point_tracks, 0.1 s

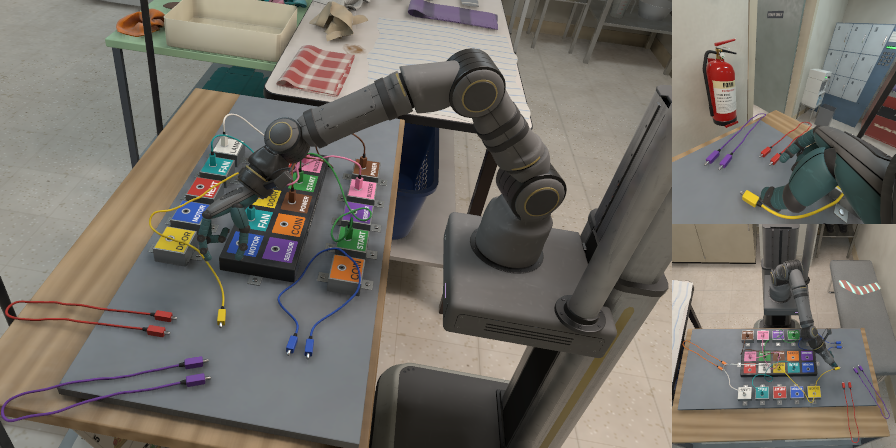R -186 50 932, -1 100 10, -99 0 -14, 23, tips 13 14 104, 13 64 105, 6 36 62. Base. Camera 780, 9 -77 -63
0: (221.7, 180.2, 0.920)
1: (235.6, 253.0, 0.935)
2: (208.9, 253.3, 0.929)
3: (0.013, 0.014, 0.104)
4: (0.013, 0.064, 0.105)
5: (0.006, 0.036, 0.062)
base: (0.000, 0.000, 0.000)

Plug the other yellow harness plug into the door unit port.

0: (223.6, 204.5, 0.970)
1: (233.9, 274.9, 0.959)
2: (207.8, 274.4, 0.954)
